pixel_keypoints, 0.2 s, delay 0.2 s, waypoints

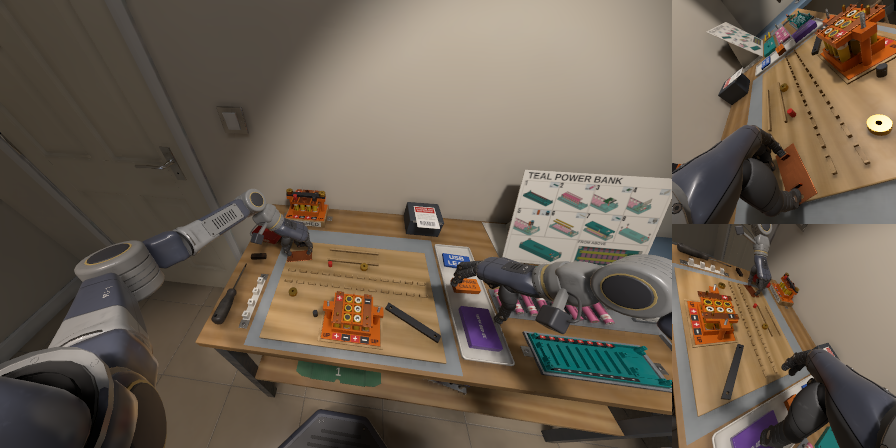R 308 162 488, 0 72 70, -51 -60 62, 86, tips 15 -4 124, 24 97 125, 6 97 125, -10 41 66, -22 39 59. L -126 96 762, 0 72 69, -100 5 -6, 32, tips 15 -15 125, 14 -79 125, 6 -43 74, -10 -40 66, -21 -39 60. Base. Camera 1462, 0 -72 -69

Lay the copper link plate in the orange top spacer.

R668560501660638505620583497t500501500m500500500r500500499l500500500 L458502497457540498467539496t501488498i502513498m500500498r500500498l500500498 B500500500
